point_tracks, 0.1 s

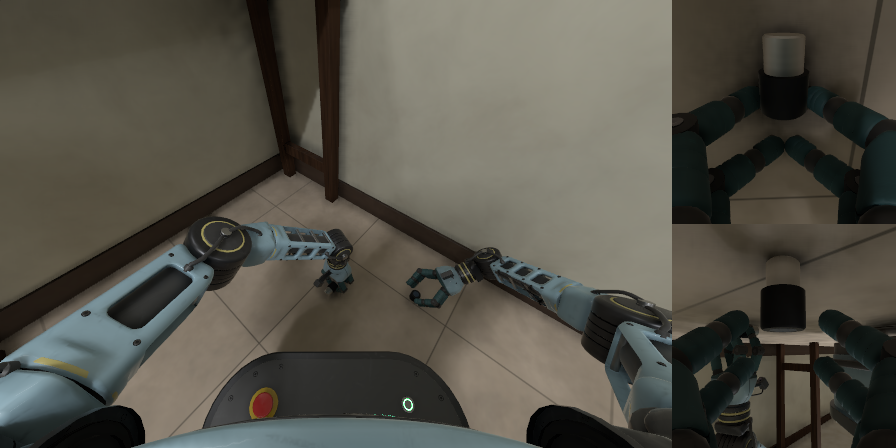R 250 214 697, -81 48 35, 17 76 -63, 44, tips 19 -30 131, 19 30 131, -19 30 131, -19 -30 131. L 6 196 764, 2 63 78, -72 -53 45, 25, tips 19 20 131, 19 -21 131, -19 -7 127, -19 9 127. Base. Head 0 50. Camera 732, 0 -64 -77
0: (453.7, 276.5, 0.656)
1: (411.4, 282.0, 0.718)
2: (419.7, 301.7, 0.677)
3: (0.019, -0.030, 0.131)
4: (0.019, 0.030, 0.131)
5: (-0.019, 0.030, 0.131)
6: (-0.019, -0.030, 0.131)
10: (336.4, 263.0, 0.671)
11: (332.2, 276.2, 0.774)
12: (341.6, 284.7, 0.754)
13: (0.019, 0.020, 0.131)
14: (0.019, -0.021, 0.131)
15: (-0.019, -0.007, 0.127)
16: (-0.019, 0.009, 0.127)
base: (0.000, 0.000, 0.000)
head: (-0.001, 0.872)

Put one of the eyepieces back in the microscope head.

0: (459.7, 274.2, 0.649)
1: (416.5, 280.0, 0.711)
2: (425.2, 299.7, 0.671)
4: (0.019, 0.031, 0.131)
6: (-0.019, -0.029, 0.131)
10: (333.4, 264.9, 0.661)
11: (334.2, 276.9, 0.766)
12: (340.0, 283.2, 0.751)
13: (0.019, 0.012, 0.128)
14: (0.019, -0.007, 0.126)
16: (-0.019, 0.008, 0.127)
head: (-0.003, 0.871)
